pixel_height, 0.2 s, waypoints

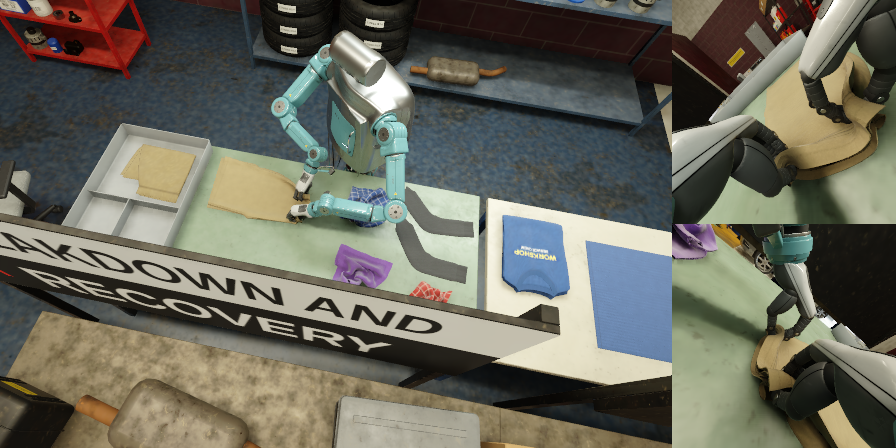R -74 1570 960, -6 100 -8, -61 -9 -78, 6, tips 16 40 121, 21 61 123, 4 62 124. L -94 1570 842, -11 99 1, 99 11 -10, 6, tips 17 -40 121, 21 -59 123, 5 -62 123. Base. Camera 1585, 4 89 46, 100 -5 0

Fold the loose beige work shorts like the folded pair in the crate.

R302197010501500500494t500503499i500495499m500497500 L297219010500500501494t501488497i500509498m500506500 B500500500
